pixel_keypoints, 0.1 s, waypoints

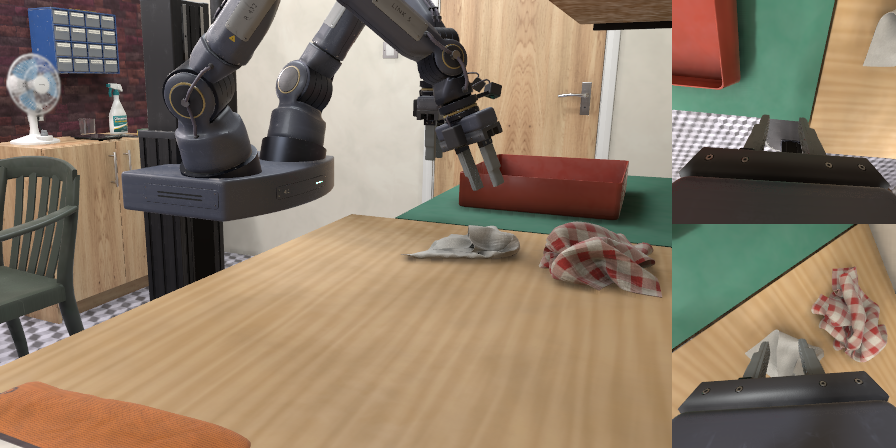R 269 -77 1109, 38 92 12, 50 -10 -86, 41. L 209 -151 1324, 0 97 23, -44 21 -88, 41. Base. Camera 281, 0 -97 -22

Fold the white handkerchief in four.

R616339476627439480642438478 L602316477596406479605401475 B500500500
